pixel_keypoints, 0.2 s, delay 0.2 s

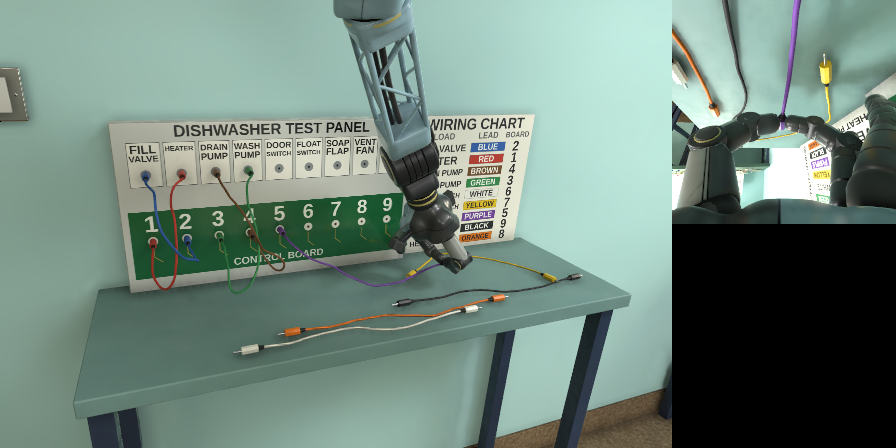R 229 80 984, 36 71 61, -54 -37 76, 5, tips 0 -17 157, 30 109 168, 0 11 160, -30 102 173. Camera 450, 3 -94 -34

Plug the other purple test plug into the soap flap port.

R593493500610556502603550498t500507496i500486507m500488493r500494502
